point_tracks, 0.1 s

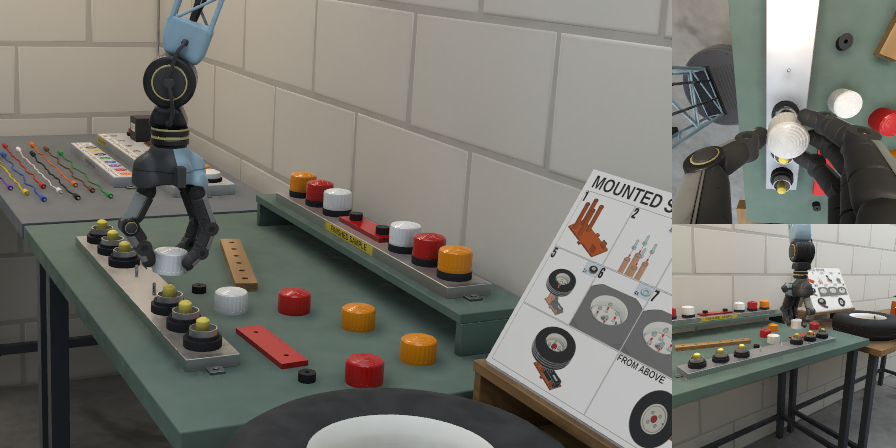R -269 47 1770, -5 97 23, 90 -5 43, 48, tips 0 -32 174, 30 26 177, 0 40 179, -30 24 176. Camera 1448, 5 -97 -24
0: (168.3, 178.8, 1.742)
1: (146.1, 253.8, 1.755)
2: (187.5, 251.1, 1.784)
3: (0.000, -0.032, 0.174)
4: (0.030, 0.026, 0.177)
5: (0.000, 0.040, 0.179)
6: (-0.030, 0.024, 0.176)

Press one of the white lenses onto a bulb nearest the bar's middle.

0: (168.2, 180.6, 1.742)
1: (150.7, 255.3, 1.759)
2: (183.2, 253.0, 1.782)
3: (0.000, -0.001, 0.163)
4: (0.030, 0.012, 0.173)
5: (0.000, 0.007, 0.170)
6: (-0.030, 0.013, 0.173)
